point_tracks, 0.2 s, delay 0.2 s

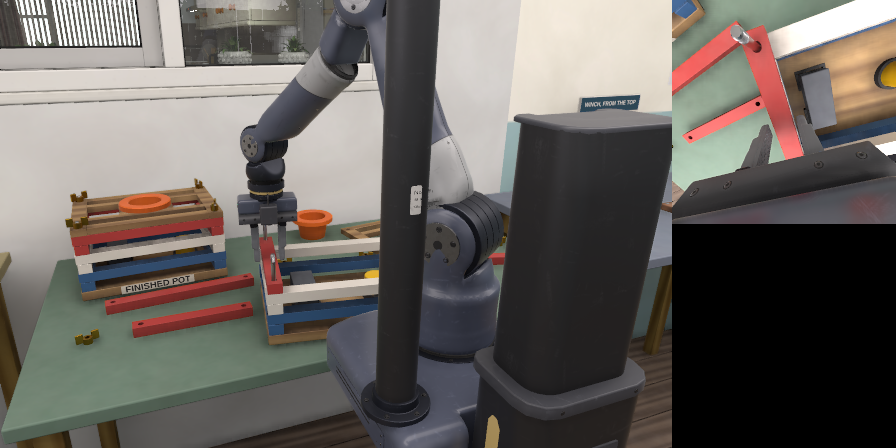R -133 59 1029, 0 94 35, 98 -7 19, 38. Base. Camera 549, 0 -94 -34
0: (265.7, 195.2, 0.987)
1: (253.9, 254.0, 1.023)
2: (282.8, 251.7, 1.034)
base: (0.000, 0.000, 0.000)

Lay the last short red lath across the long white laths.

0: (247.3, 170.2, 0.963)
1: (235.8, 229.7, 1.007)
2: (266.3, 230.7, 1.002)
